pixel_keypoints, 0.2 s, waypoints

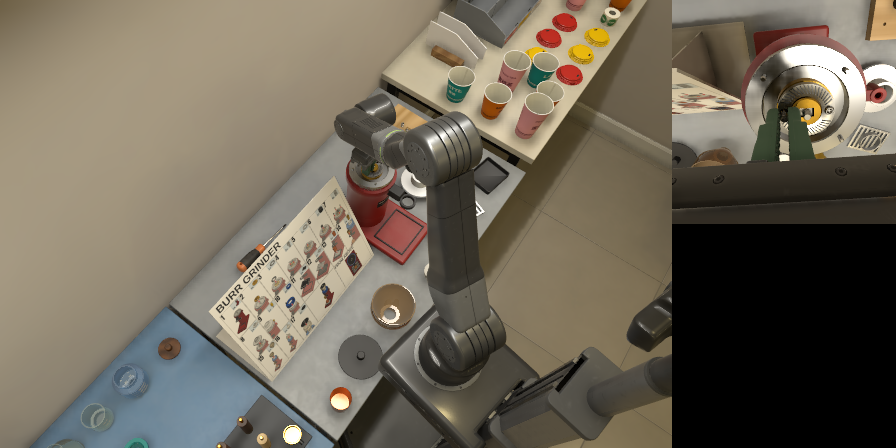R 85 -147 1413, -3 47 88, 60 -70 39, 8. Base. Camera 1450, 3 -47 -88

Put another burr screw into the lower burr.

R535376502529420503533413500 B500500500
